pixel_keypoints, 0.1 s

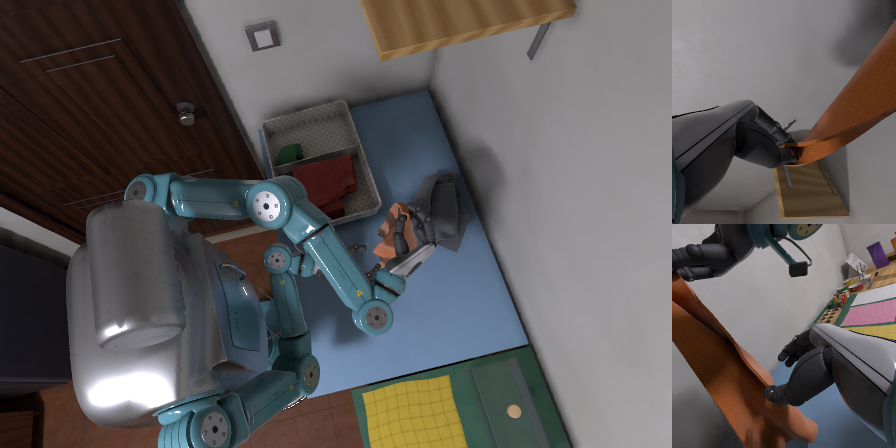R 80 86 992, 83 -35 44, 52 78 -35, 44, tips 15 18 124, 21 76 125, 4 77 125. L 147 -25 818, -13 -95 28, -99 16 7, 0, tips 16 -36 126, 22 -50 125, 6 -51 126. Base. Camera 2044, -7 -37 -93

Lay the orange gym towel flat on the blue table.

R496570506529526506544562503t500499500i500500501m500500500 L582566500t502469486i496520490m499511494 B500500500
